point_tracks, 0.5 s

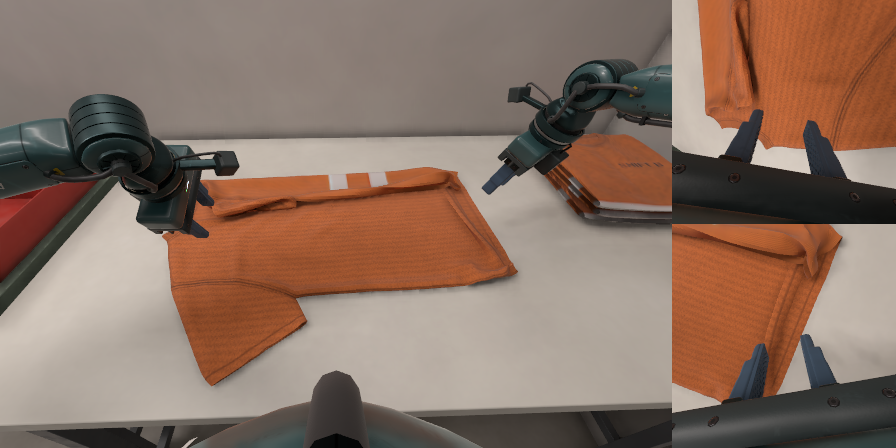R 309 -80 572, -20 50 85, 79 -43 44, 37. L -218 -13 488, 0 35 94, -1 94 -35, 46. Base. Head 0 43. Camera 1242, 0 -73 -68
0: (545.7, 134.6, 0.470)
1: (487.6, 187.0, 0.559)
2: (504.1, 176.0, 0.584)
10: (161.8, 179.8, 0.375)
11: (198.4, 234.5, 0.476)
12: (205.2, 197.1, 0.499)
base: (0.000, 0.000, 0.000)
head: (0.001, 0.750)

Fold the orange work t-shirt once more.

0: (549.0, 145.2, 0.451)
1: (497.7, 206.9, 0.529)
2: (504.9, 189.6, 0.562)
10: (161.3, 204.4, 0.344)
11: (196.7, 268.3, 0.432)
12: (206.6, 230.2, 0.463)
head: (0.001, 0.748)
